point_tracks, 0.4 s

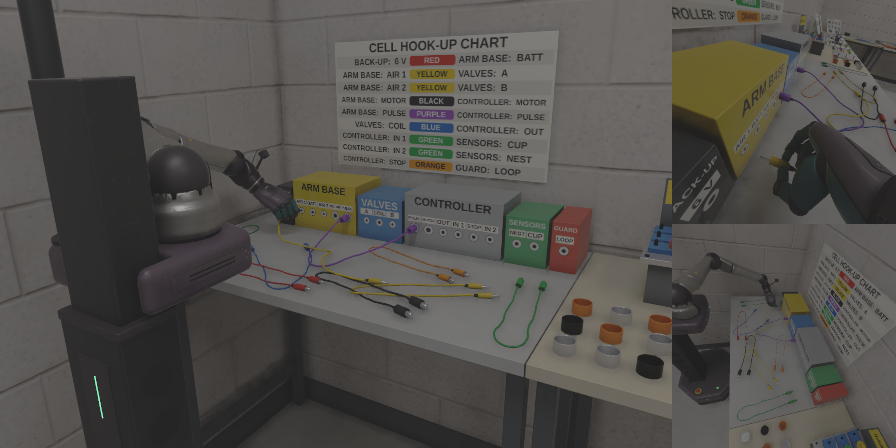R -141 -17 1643, 27 74 61, 83 14 -54, 1, tips 17 34 106, 19 56 108, 7 45 63, -10 43 56, -22 42 50. Base. Camera 509, -4 -96 -29
0: (274.8, 186.3, 1.570)
1: (285.7, 216.9, 1.649)
2: (291.1, 217.8, 1.638)
3: (0.017, 0.034, 0.106)
4: (0.019, 0.056, 0.108)
5: (0.007, 0.045, 0.063)
6: (-0.010, 0.043, 0.056)
7: (-0.022, 0.042, 0.050)
base: (0.000, 0.000, 0.000)

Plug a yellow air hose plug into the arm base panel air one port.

0: (281.5, 181.9, 1.591)
1: (290.5, 214.2, 1.664)
2: (295.6, 215.1, 1.654)
3: (0.019, 0.044, 0.102)
4: (0.021, 0.046, 0.101)
6: (-0.010, 0.044, 0.055)
